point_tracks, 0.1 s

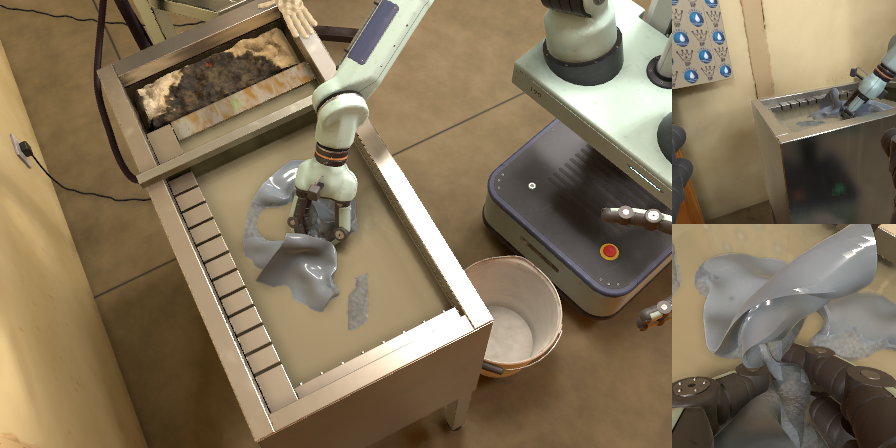R -39 38 1473, -17 87 47, -92 -31 25, 0, tips 0 -10 177, 15 4 179, -15 5 179. L 465 64 1219, -98 20 9, -14 -86 49, 152, tips 0 92 177, 15 -91 178, -15 -91 178. Camera 2170, -10 -43 -90
0: (324.4, 186.8, 1.417)
1: (319.1, 244.8, 1.471)
2: (309.4, 241.5, 1.476)
3: (0.000, -0.010, 0.177)
4: (0.015, 0.004, 0.179)
5: (-0.015, 0.005, 0.179)
10: (709.0, 248.8, 1.209)
11: (614.1, 216.9, 1.261)
12: (649.4, 314.6, 1.178)
13: (0.000, 0.092, 0.177)
14: (0.015, -0.091, 0.178)
15: (-0.015, -0.091, 0.178)

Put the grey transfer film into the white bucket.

0: (322.9, 174.5, 1.378)
1: (317.6, 234.8, 1.431)
2: (307.4, 231.3, 1.436)
3: (0.000, 0.018, 0.161)
4: (0.015, -0.018, 0.166)
5: (-0.015, -0.017, 0.167)
10: (709.1, 248.7, 1.209)
11: (614.2, 216.8, 1.261)
12: (649.5, 314.6, 1.177)
